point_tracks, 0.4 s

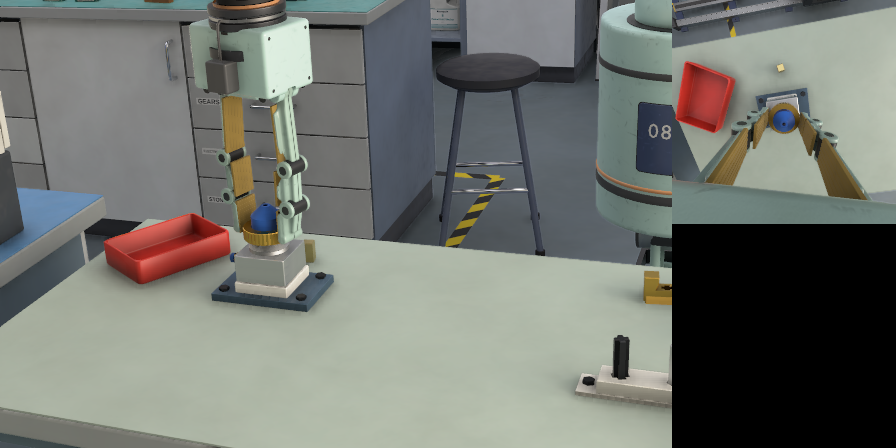R -85 -11 1370, 6 92 38, 78 19 -60, 60. Camera 608, -6 -92 -38
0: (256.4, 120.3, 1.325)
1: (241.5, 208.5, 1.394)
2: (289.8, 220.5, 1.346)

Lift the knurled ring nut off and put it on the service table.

0: (256.4, 120.4, 1.325)
1: (242.6, 210.8, 1.387)
2: (288.5, 218.2, 1.354)
